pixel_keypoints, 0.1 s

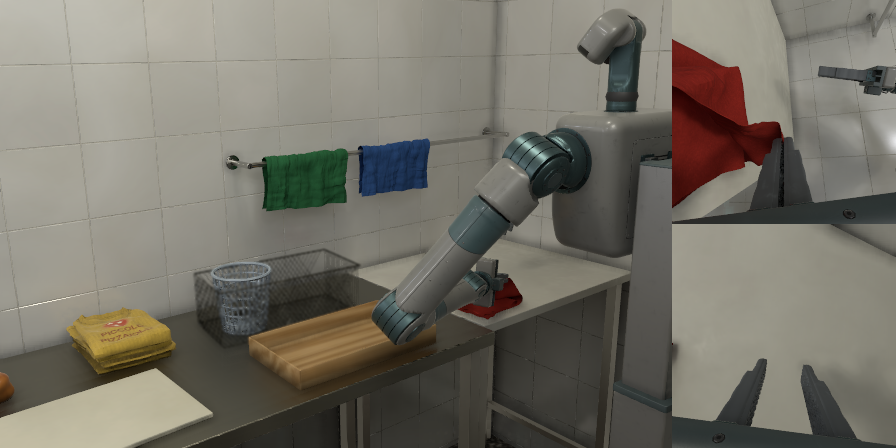R 569 16 2203, -20 90 39, 57 -21 79, 46. L 488 157 1926, 55 -2 83, 9 -99 -8, 2. Base. Camera 710, -2 -97 -24

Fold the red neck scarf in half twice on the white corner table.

R679457500 L649583496664577497663583496 B500500500
